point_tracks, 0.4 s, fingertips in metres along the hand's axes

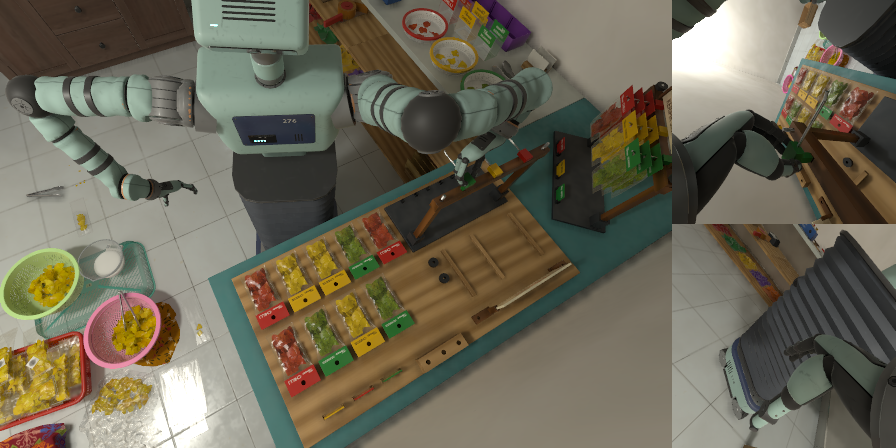R -541 -93 1153, -4 42 91, 82 -50 27, 81, tips 13 -10 103, 18 89 104, 3 90 105. L 306 -109 773, 13 68 72, 88 -41 24, 18, tips 12 -24 105, 18 -55 105, 3 -55 105. Base. Camera 1749, 4 -41 -91
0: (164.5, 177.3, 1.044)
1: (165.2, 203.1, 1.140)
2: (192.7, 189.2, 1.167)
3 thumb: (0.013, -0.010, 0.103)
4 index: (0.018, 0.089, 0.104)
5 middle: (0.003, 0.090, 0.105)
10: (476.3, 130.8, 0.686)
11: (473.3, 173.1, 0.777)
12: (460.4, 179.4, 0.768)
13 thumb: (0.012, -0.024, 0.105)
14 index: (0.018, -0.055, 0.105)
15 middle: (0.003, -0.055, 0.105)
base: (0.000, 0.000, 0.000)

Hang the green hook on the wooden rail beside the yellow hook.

0: (164.7, 177.3, 1.044)
1: (165.3, 203.0, 1.140)
2: (192.8, 189.1, 1.167)
10: (475.3, 133.1, 0.693)
11: (469.9, 176.0, 0.782)
12: (462.0, 179.9, 0.777)
13 thumb: (0.012, -0.030, 0.103)
14 index: (0.018, -0.051, 0.105)
15 middle: (0.003, -0.051, 0.104)
